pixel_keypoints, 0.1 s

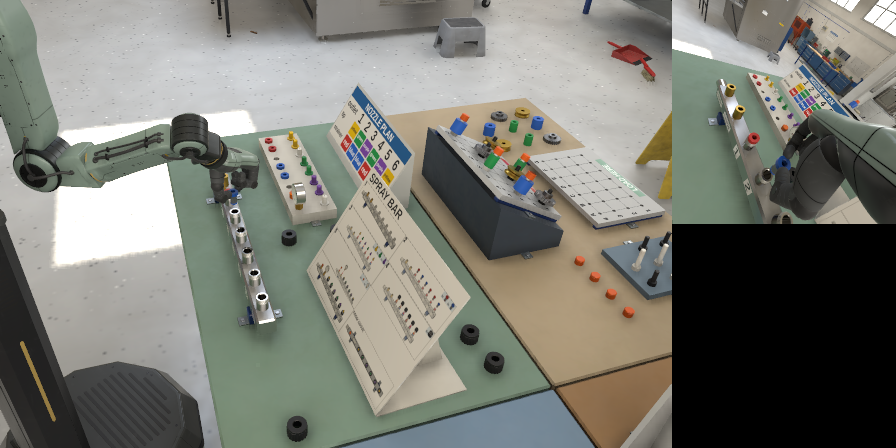R -235 -66 1429, -2 77 64, 58 -51 64, 7, tips 23 37 128, 24 73 130, 8 54 76, -14 51 67. Base. Camera 977, 3 -79 -61

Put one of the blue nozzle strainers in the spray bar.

R396397506396465506402459503t500507497i501492497m500500500r500500500 B500500500
